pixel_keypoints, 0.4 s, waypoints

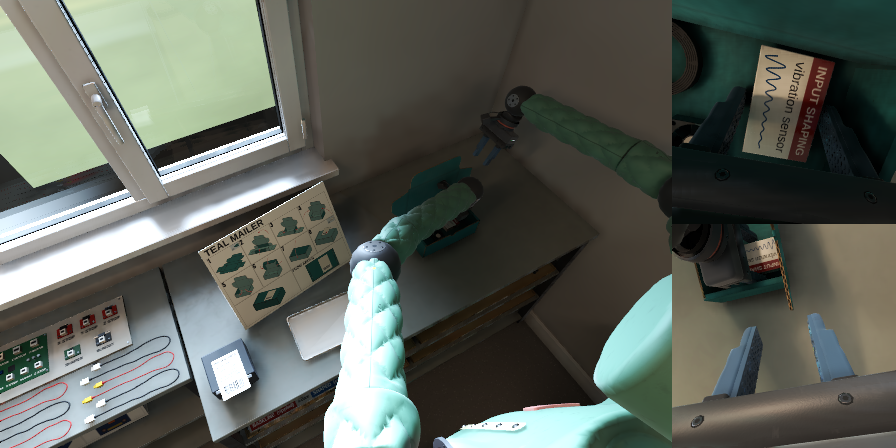R 484 -222 1333, -33 70 64, -46 -71 54, 41. L 397 -19 1437, -7 40 91, 89 -39 24, 64. Base. Camera 1180, -4 -59 -80

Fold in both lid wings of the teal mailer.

R665353500 L627455456625473459604486459 B500500500
